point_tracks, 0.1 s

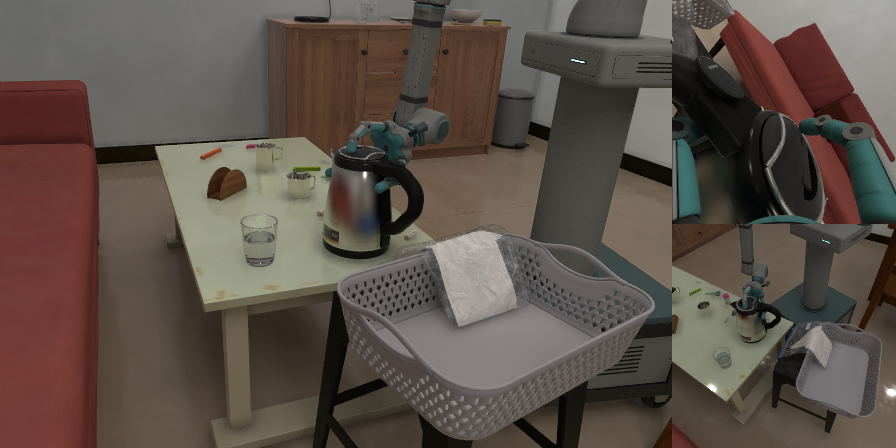R 41 -137 1260, -72 40 -57, -66 -64 38, 123, tips 0 -86 177, 30 17 175, -74 56 176. Camera 988, 3 -92 -39
0: (388.1, 145.7, 1.328)
1: (374.9, 182.0, 1.232)
2: (332.3, 144.1, 1.287)
3: (0.000, -0.086, 0.177)
4: (0.030, 0.017, 0.175)
5: (-0.074, 0.056, 0.176)

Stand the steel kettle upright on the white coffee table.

0: (388.6, 146.0, 1.327)
1: (385.0, 191.1, 1.220)
2: (324.1, 136.7, 1.298)
3: (0.000, -0.112, 0.176)
4: (0.087, 0.050, 0.179)
5: (-0.094, 0.057, 0.178)
